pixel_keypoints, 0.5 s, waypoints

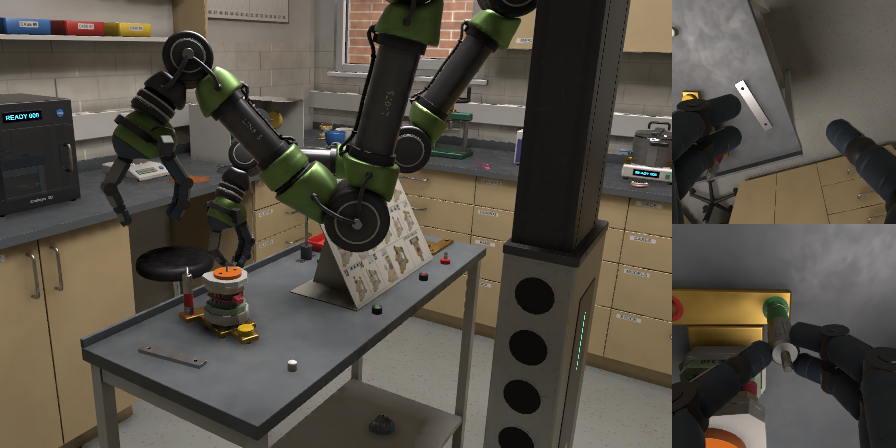R -230 85 1344, 6 93 35, 71 -29 65, 11, tips 0 -16 145, 12 12 146, -12 13 146. L -283 -17 920, -2 96 30, -83 15 -53, 56, tips 0 37 145, 12 -36 147, -12 -36 147. Base. Camera 590, 2 -96 -29

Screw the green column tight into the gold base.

R390478505392555506401553494t500505498i500497499m500499499 L309365500289487499341476502t500500500i500500500m500500500 B500500500
